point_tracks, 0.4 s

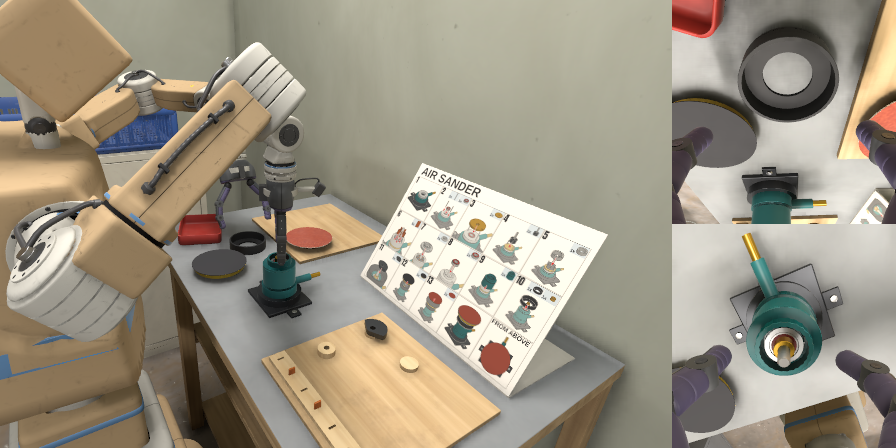R -113 46 859, -6 91 41, 16 42 -89, 76, tips 0 -47 146, 0 46 146. L -232 -14 1077, 15 98 13, 83 -19 53, 106, tips 0 61 146, 0 -61 147. Base. Camera 524, 5 -91 -41
0: (279.5, 190.3, 0.809)
1: (278.4, 235.2, 0.902)
2: (280.4, 257.3, 0.816)
3: (0.000, -0.047, 0.146)
4: (0.000, 0.046, 0.146)
10: (236.1, 170.8, 1.062)
11: (266.8, 213.1, 1.110)
12: (220.6, 222.3, 1.044)
13: (0.000, 0.061, 0.146)
14: (0.000, -0.061, 0.147)
base: (0.000, 0.000, 0.000)

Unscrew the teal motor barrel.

0: (279.2, 197.6, 0.816)
1: (297.2, 245.4, 0.897)
2: (259.9, 259.8, 0.833)
3: (0.000, -0.046, 0.146)
10: (229.6, 156.8, 0.988)
11: (262.6, 203.0, 1.037)
12: (212.3, 211.9, 0.971)
13: (0.000, 0.062, 0.146)
